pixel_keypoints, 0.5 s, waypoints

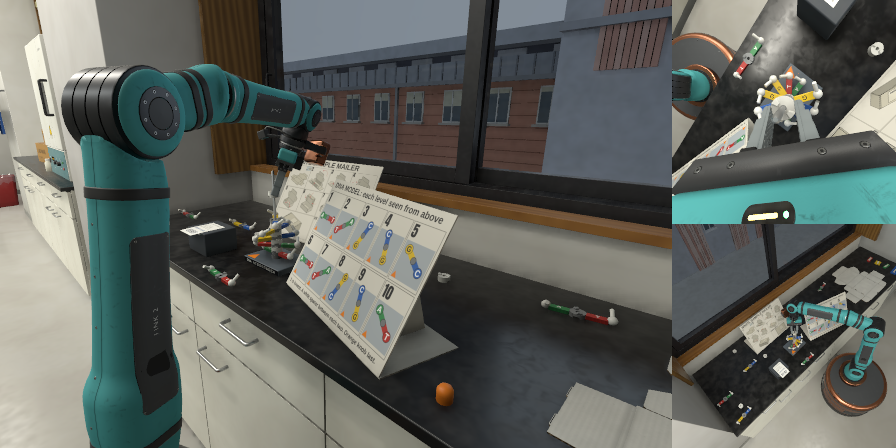R -168 -94 1066, -35 91 24, -8 -28 96, 29. Base. Camera 1231, -1 -96 -28

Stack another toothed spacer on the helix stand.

R454424518440485522441480513 B500500500
